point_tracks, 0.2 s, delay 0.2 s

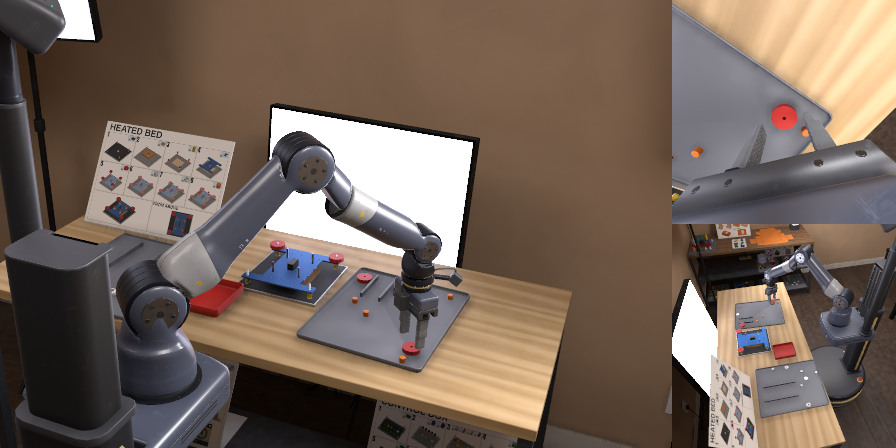R 166 242 1718, -4 91 42, 42 39 -82, 56. Base. Camera 976, 3 -91 -42
0: (415.6, 285.8, 1.668)
1: (402.6, 325.4, 1.749)
2: (420.0, 343.0, 1.687)
base: (0.000, 0.000, 0.000)

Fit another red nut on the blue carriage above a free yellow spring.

0: (414.7, 296.4, 1.679)
1: (402.3, 335.3, 1.759)
2: (419.3, 353.1, 1.697)
